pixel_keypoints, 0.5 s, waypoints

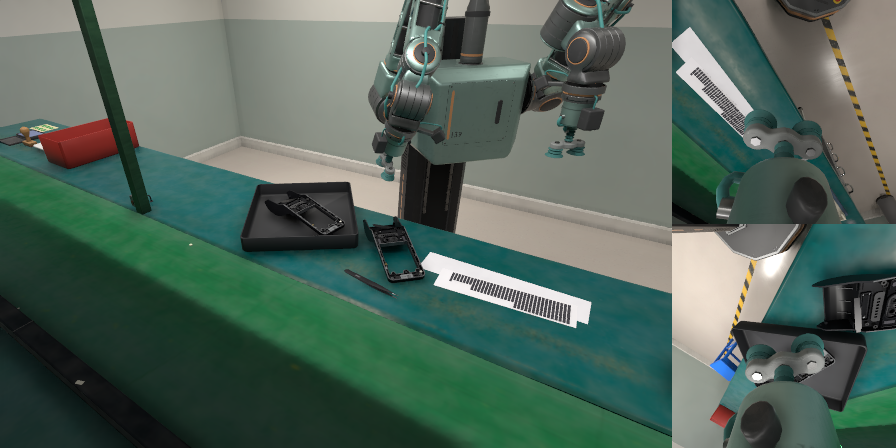R 116 -129 945, -18 63 76, 18 78 -60, 40. L 450 -137 787, 2 86 50, 98 -12 17, 40. Camera 519, -2 -86 -50

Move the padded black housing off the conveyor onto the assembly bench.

R563353495544400497551427498 L744301499
